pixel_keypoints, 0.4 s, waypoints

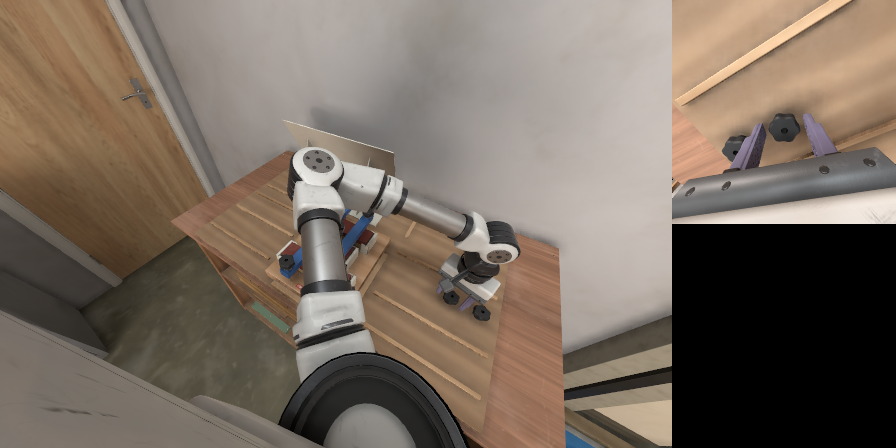R 304 191 587, 0 70 72, -66 -54 52, 53. Base. Camera 590, 0 -69 -72

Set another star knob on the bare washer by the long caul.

R634570500622617511606598489 B500500500
